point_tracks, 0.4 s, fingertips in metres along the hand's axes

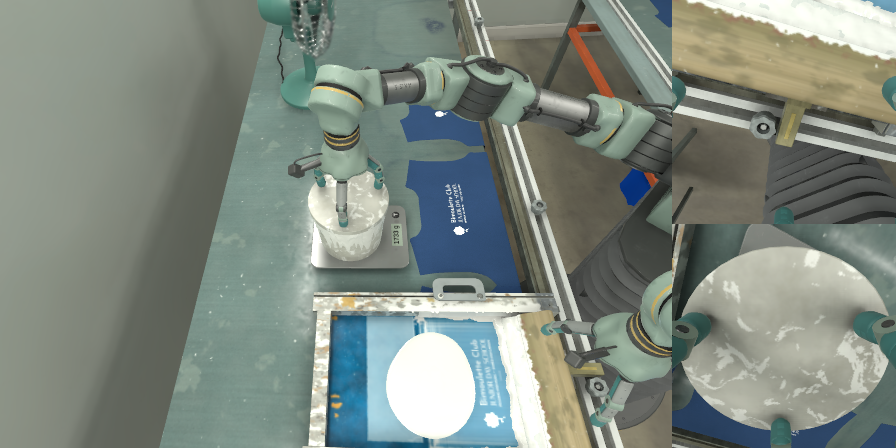R 22 -60 769, 8 55 83, 12 -83 54, 114, tips 0 -65 147, 55 30 148, -59 31 148. L 420 228 624, 8 56 82, -68 -58 46, 142, tips 0 82 147, 71 -41 147, -71 -41 147. Camera 775, -7 -56 -82
0: (342.3, 150.3, 0.670)
1: (342.4, 220.8, 0.733)
2: (349.2, 167.7, 0.806)
3 thumb: (0.000, -0.065, 0.147)
4 index: (0.055, 0.030, 0.148)
5 middle: (-0.059, 0.031, 0.148)
10: (636.6, 341.3, 0.525)
11: (547.8, 329.0, 0.661)
12: (647.0, 403.7, 0.587)
13 thumb: (0.000, 0.082, 0.147)
14 index: (0.071, -0.041, 0.147)
15 middle: (-0.071, -0.041, 0.147)

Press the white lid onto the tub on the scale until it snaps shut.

0: (342.1, 139.2, 0.651)
1: (342.1, 212.8, 0.712)
2: (349.1, 160.2, 0.786)
4 index: (0.056, 0.032, 0.147)
5 middle: (-0.056, 0.032, 0.147)
10: (637.3, 341.4, 0.524)
11: (548.4, 329.1, 0.660)
12: (647.7, 403.9, 0.586)
